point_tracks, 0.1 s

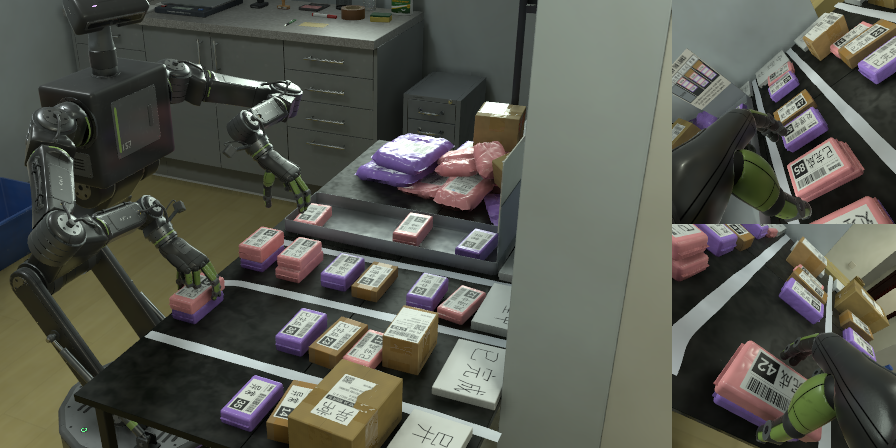R -328 157 1966, 8 90 42, 89 13 -44, 85, tips 15 -3 125, 24 97 126, 6 97 126, -10 40 66, -21 39 60. L -128 -47 2085, 9 91 42, -90 -11 43, 85, tips 14 3 124, 24 -96 126, 7 -97 125, -10 -40 66, -22 -39 60. Base. Camera 1073, -2 -89 -45
0: (189.4, 243.8, 1.915)
1: (179.3, 285.3, 1.989)
2: (215.3, 292.5, 1.943)
3: (0.015, -0.003, 0.125)
4: (0.024, 0.097, 0.126)
5: (0.006, 0.097, 0.126)
6: (-0.010, 0.040, 0.066)
7: (-0.021, 0.039, 0.060)
10: (279.0, 159.6, 2.035)
11: (266.6, 202.1, 2.108)
12: (302.6, 206.4, 2.063)
13: (0.014, 0.003, 0.124)
14: (0.024, -0.096, 0.126)
15: (0.007, -0.097, 0.125)
16: (-0.010, -0.040, 0.066)
17: (-0.022, -0.039, 0.060)
base: (0.000, 0.000, 0.000)

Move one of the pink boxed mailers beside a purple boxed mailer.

0: (189.1, 246.4, 1.920)
1: (179.1, 287.7, 1.993)
2: (215.0, 294.9, 1.947)
3: (0.015, -0.004, 0.125)
6: (-0.010, 0.040, 0.065)
7: (-0.021, 0.039, 0.059)
10: (278.9, 159.5, 2.035)
11: (266.5, 202.0, 2.108)
12: (302.6, 206.2, 2.062)
13: (0.015, 0.004, 0.124)
14: (0.024, -0.097, 0.126)
17: (-0.021, -0.039, 0.060)
